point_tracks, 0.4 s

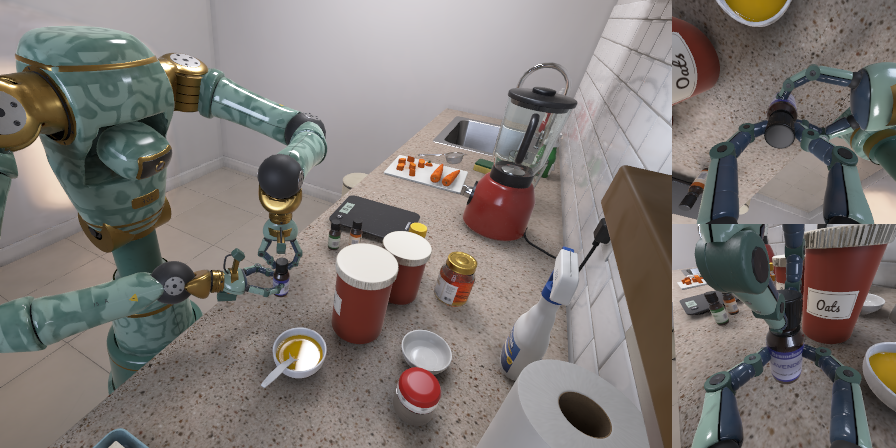R -107 101 645, 87 5 49, 39 53 -75, 19, tips 0 -14 94, 0 17 96. L -98 72 628, -9 83 55, -99 -3 -12, 15, tips 0 10 95, 0 -15 96. Camera 520, 9 -84 -54
0: (206.6, 280.5, 0.586)
1: (273.0, 271.6, 0.660)
2: (278.9, 285.7, 0.630)
3: (0.000, -0.014, 0.094)
4: (0.000, 0.017, 0.096)
10: (279.7, 205.5, 0.562)
11: (269.5, 263.8, 0.626)
12: (289.3, 264.1, 0.630)
13: (0.000, 0.010, 0.095)
14: (0.000, -0.015, 0.096)

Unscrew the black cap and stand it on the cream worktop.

0: (206.4, 273.1, 0.601)
1: (275.2, 273.7, 0.656)
2: (276.8, 282.8, 0.636)
3: (0.000, 0.017, 0.072)
4: (0.000, -0.025, 0.049)
10: (280.3, 205.2, 0.561)
11: (276.0, 266.8, 0.619)
12: (284.0, 261.5, 0.633)
13: (0.000, -0.020, 0.071)
14: (0.000, 0.027, 0.049)
